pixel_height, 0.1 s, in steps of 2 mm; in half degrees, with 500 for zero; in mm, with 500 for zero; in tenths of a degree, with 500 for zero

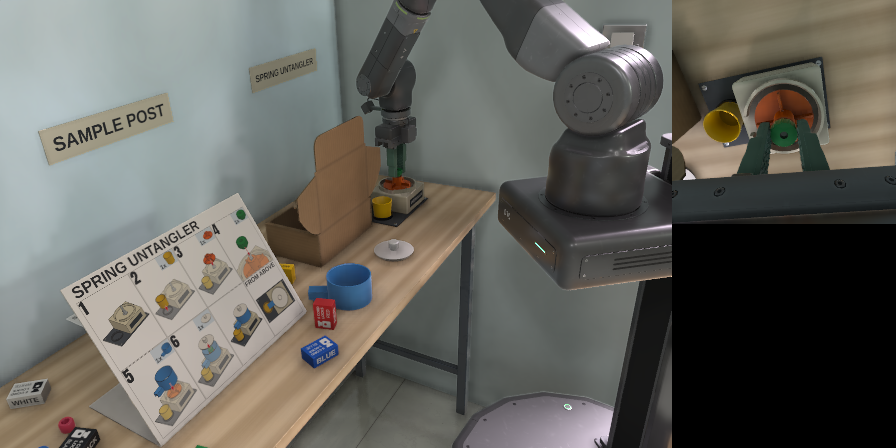R 115 480 1261, 0 100 0, 63 0 77, 26. Base. Camera 1321, -3 44 90, 100 7 0

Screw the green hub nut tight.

R396169421500499500510
